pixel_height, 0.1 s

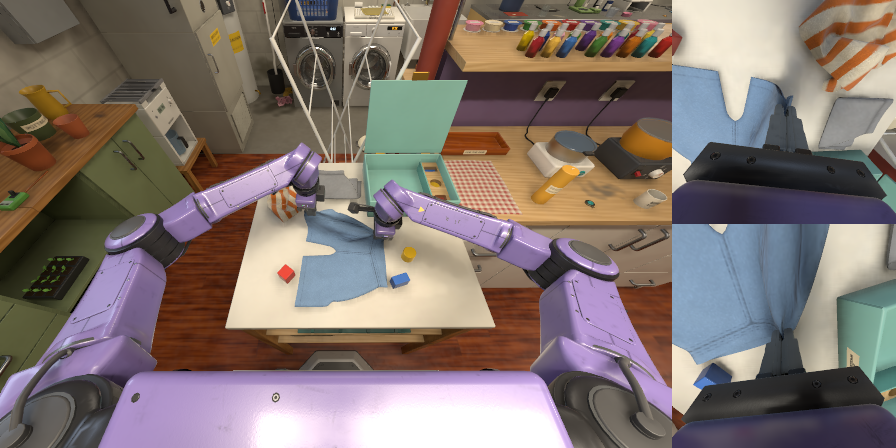R 131 591 377, 0 98 19, 7 -19 98, 4. L -76 547 434, 0 99 14, 7 -14 99, 4. Base. Head 0 55. Camera 651, 0 82 57, 100 0 0

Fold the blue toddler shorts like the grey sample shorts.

R378237068506500500496 L308216121504500501498 B500500500 E501500
